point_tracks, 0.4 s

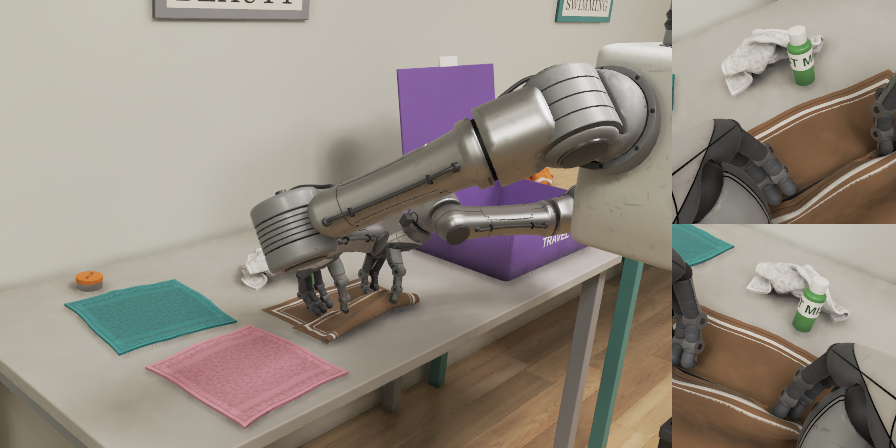R 92 148 1613, -14 99 0, -70 -10 70, 54, tips 13 14 134, 24 77 135, 7 90 136, -12 80 131. L -2 162 1527, 32 90 29, 69 -1 -72, 37, tips 14 -24 134, 25 -77 136, 7 -77 135, -11 -77 131. Base. Camera 667, 7 -95 -31
0: (385.9, 236.7, 1.613)
1: (391.4, 295.6, 1.587)
2: (365.5, 290.0, 1.639)
3: (0.013, 0.014, 0.134)
4: (0.024, 0.077, 0.135)
5: (0.007, 0.090, 0.136)
6: (-0.012, 0.080, 0.131)
10: (314.5, 250.3, 1.492)
11: (343.8, 304.6, 1.507)
12: (324.2, 302.7, 1.548)
13: (0.014, -0.024, 0.134)
14: (0.025, -0.077, 0.136)
15: (0.007, -0.077, 0.135)
16: (-0.011, -0.077, 0.131)
base: (0.000, 0.000, 0.000)

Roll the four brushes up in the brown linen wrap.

0: (391.6, 242.3, 1.605)
1: (394.0, 302.5, 1.586)
2: (365.7, 292.5, 1.640)
3: (0.012, 0.013, 0.134)
4: (0.025, 0.095, 0.135)
5: (0.006, 0.087, 0.135)
6: (-0.012, 0.088, 0.131)
10: (322.4, 248.2, 1.479)
11: (347.0, 304.8, 1.500)
12: (325.1, 299.4, 1.543)
13: (0.014, -0.022, 0.134)
14: (0.025, -0.080, 0.136)
15: (0.007, -0.080, 0.135)
16: (-0.011, -0.080, 0.131)
